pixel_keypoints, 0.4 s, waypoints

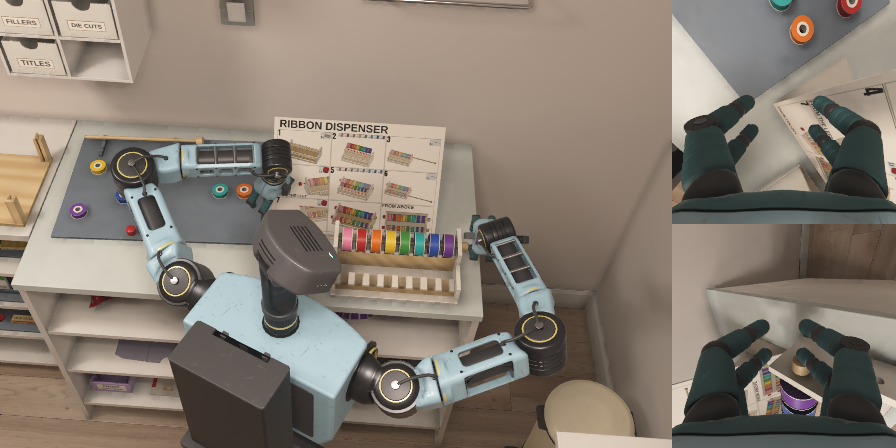R 350 36 1848, 2 6 100, -7 100 -5, 29, tips 19 -23 131, 19 23 131, -19 22 131, -19 -22 131. L -165 -65 1876, -15 36 92, 59 -72 38, 60, tips 19 38 131, 19 -38 131, -19 -38 131, -19 37 131. Base. Camera 1544, 2 -63 -77

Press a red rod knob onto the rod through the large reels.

R651518500643503500640538500t500500500i500500500m500501500r500500500 L392421519405425518376452523t500500500i500499500m500500500r500500500 B500500500
